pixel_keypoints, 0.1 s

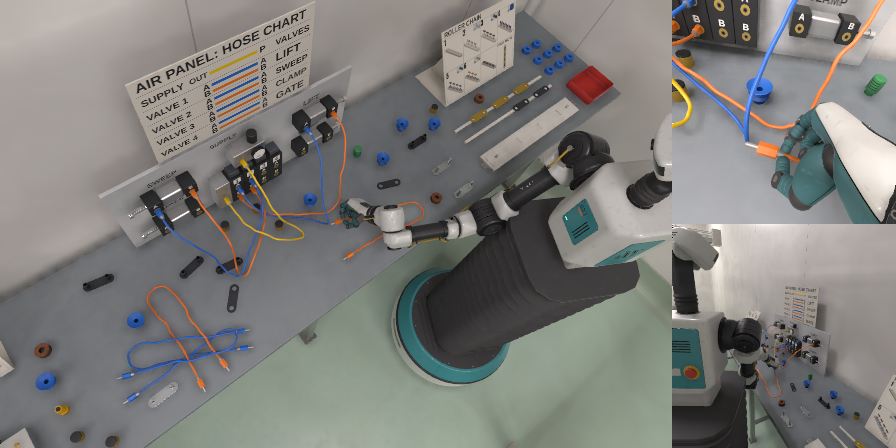R 23 -11 1569, -51 50 70, -35 -86 37, 0, tips 18 36 106, 19 54 108, 7 45 62, -10 43 56, -22 42 51. Base. Camera 2301, 11 -42 -90

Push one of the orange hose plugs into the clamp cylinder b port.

R525465499507497497505490498t501506497i501493496m500499501r499500500l501499501 B500500500
